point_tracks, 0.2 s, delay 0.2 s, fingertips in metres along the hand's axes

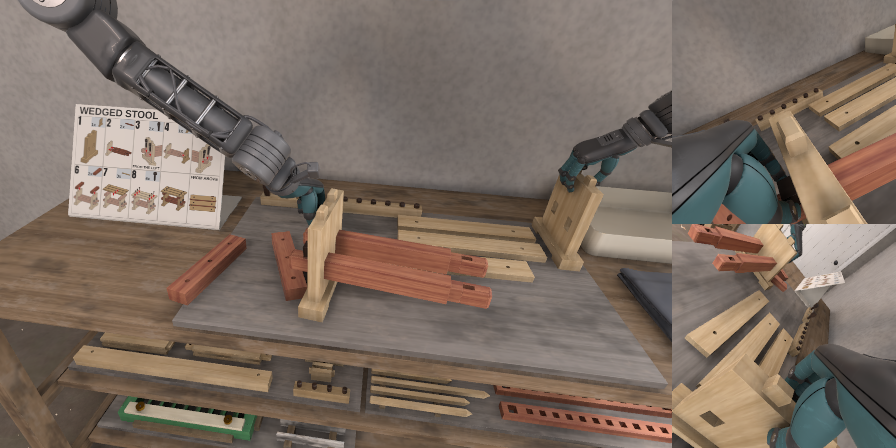R 561 -89 870, 0 69 72, -99 -10 9, 20, tips 15 28 124, 24 63 125, 6 63 125, -10 40 65. L -33 6 774, 23 87 44, -27 49 -83, 8, tips 16 -30 124, 16 -60 125, 7 -45 63, -10 -43 56. Base. Camera 544, 4 -85 -52
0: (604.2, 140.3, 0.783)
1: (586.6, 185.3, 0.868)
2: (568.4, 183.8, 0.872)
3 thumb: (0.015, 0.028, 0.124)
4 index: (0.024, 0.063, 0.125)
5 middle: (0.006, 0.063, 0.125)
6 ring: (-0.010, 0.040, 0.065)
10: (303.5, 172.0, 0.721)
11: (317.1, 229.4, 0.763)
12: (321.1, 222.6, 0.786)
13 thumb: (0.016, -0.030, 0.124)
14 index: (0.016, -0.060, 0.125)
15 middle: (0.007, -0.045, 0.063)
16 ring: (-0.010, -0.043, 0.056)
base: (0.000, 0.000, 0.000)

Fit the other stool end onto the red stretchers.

0: (605.5, 136.5, 0.779)
1: (584.1, 181.7, 0.865)
2: (573.1, 180.8, 0.867)
3 thumb: (0.017, 0.048, 0.118)
4 index: (0.023, 0.053, 0.122)
5 middle: (0.006, 0.052, 0.121)
6 ring: (-0.010, 0.040, 0.060)
10: (303.2, 172.9, 0.723)
11: (317.2, 229.2, 0.767)
12: (320.1, 224.3, 0.784)
13 thumb: (0.017, -0.061, 0.112)
14 index: (0.021, -0.030, 0.112)
15 middle: (0.006, -0.045, 0.063)
